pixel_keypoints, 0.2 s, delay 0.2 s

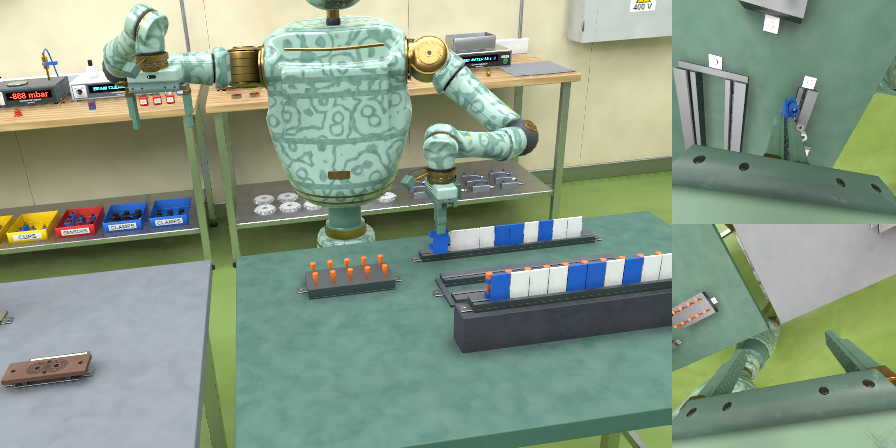R -386 -226 1422, 6 91 41, -100 3 8, 110. L 249 10 1522, 6 92 40, -14 -38 91, 3. Camera 1590, -6 -91 -41

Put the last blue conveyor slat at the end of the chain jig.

R318267500356346500300349500 L598431520597499517599502522
